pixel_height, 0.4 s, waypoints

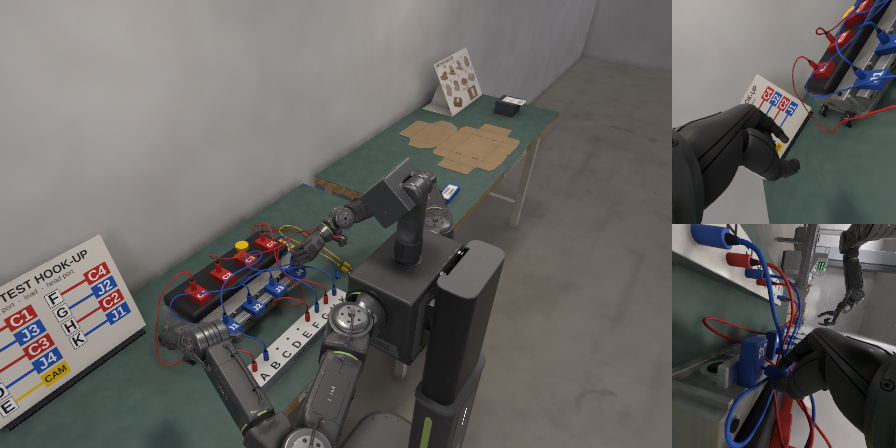R -124 1001 1212, -81 58 5, -12 -9 -99, 3, tips 12 29 104, 13 50 105, 5 38 53, -8 36 47, -18 35 43. L -346 902 770, -31 95 8, 58 25 -78, 15, tips 12 -20 104, 13 -58 105, 5 -36 62, -8 -34 56, -18 -33 50. Base. Camera 1137, 0 58 82, 100 -1 0

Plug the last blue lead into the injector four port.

R293262130499500500497t504519492i504479491m500500500r500500500l500499501 L180350235500500500500t500500500i500500500m500500500r500500500l500500500 B500500500
